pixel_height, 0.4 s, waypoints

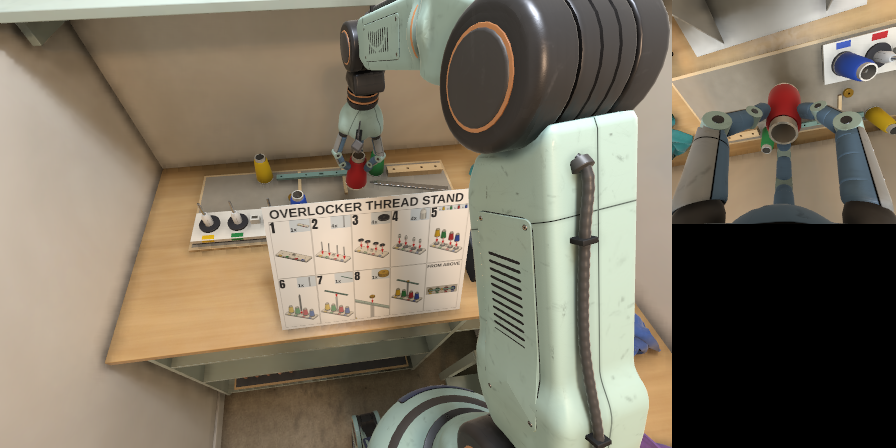R 51 480 526, 0 100 -1, -79 0 61, 35, tips 0 -26 146, 22 12 146, -22 12 146. Base. Camera 707, 0 81 59, 100 0 0

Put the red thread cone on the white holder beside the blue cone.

R293166226500479501485t500510496i486493494m513493494 B500500500
